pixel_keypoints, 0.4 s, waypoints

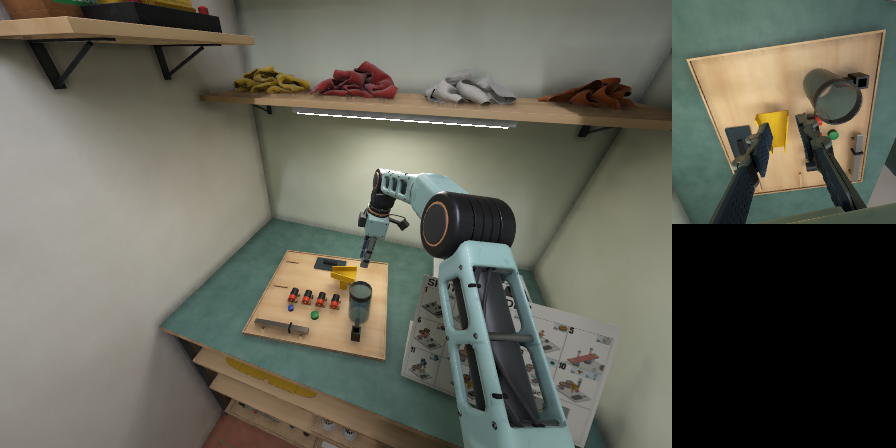R 97 112 829, -15 81 57, -7 56 -82, 36. Base. Camera 756, 0 -83 -56

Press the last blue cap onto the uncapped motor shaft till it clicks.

R507513486501549483508565485 B500500500
